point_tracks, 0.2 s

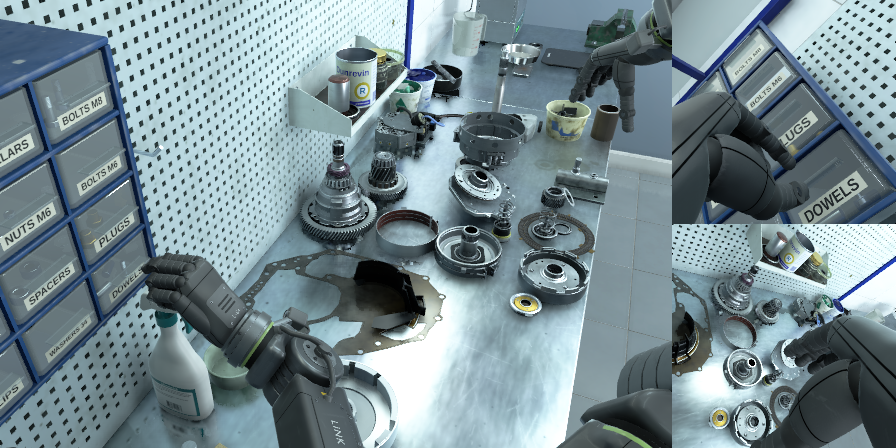R 356 -154 841, 1 81 58, -37 -54 76, 81, tips 13 -10 103, 18 89 104, 3 90 105, -11 90 102, -24 88 86. L -205 61 706, -90 -9 42, 16 84 52, 5, tips 12 -26 104, 13 -51 105, 5 -37 63, -8 -34 55, -18 -33 50. Camera 909, 0 -81 -59
0: (623.8, 18.7, 0.771)
1: (627.4, 124.0, 0.803)
2: (575.6, 93.8, 0.879)
3: (0.013, -0.010, 0.103)
4: (0.018, 0.089, 0.104)
5: (0.003, 0.090, 0.105)
6: (-0.011, 0.090, 0.102)
7: (-0.024, 0.088, 0.086)
10: (242.7, 291.3, 0.656)
11: (156.4, 286.0, 0.712)
12: (149.4, 268.3, 0.699)
13: (0.012, -0.026, 0.104)
14: (0.013, -0.051, 0.105)
15: (0.005, -0.037, 0.063)
16: (-0.008, -0.034, 0.055)
17: (-0.018, -0.033, 0.050)

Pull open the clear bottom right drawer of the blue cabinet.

0: (623.5, 18.7, 0.771)
1: (627.1, 124.1, 0.803)
2: (575.3, 93.8, 0.879)
10: (228.5, 286.3, 0.665)
11: (144.1, 281.9, 0.722)
12: (137.0, 264.6, 0.709)
13: (0.012, -0.026, 0.105)
14: (0.013, -0.052, 0.105)
16: (-0.008, -0.034, 0.056)
17: (-0.017, -0.033, 0.050)
